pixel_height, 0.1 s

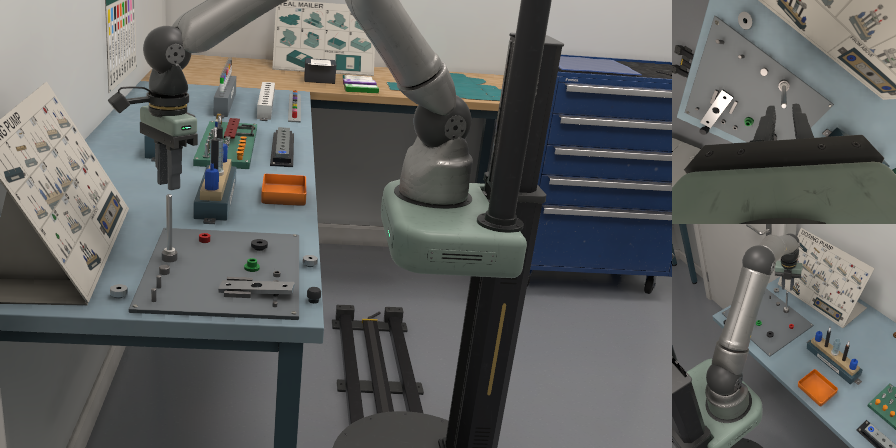R -258 446 1272, 0 100 0, -68 0 74, 24. Base. Camera 598, 3 37 93, 100 -7 0

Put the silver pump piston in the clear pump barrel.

R168181149 B500500500
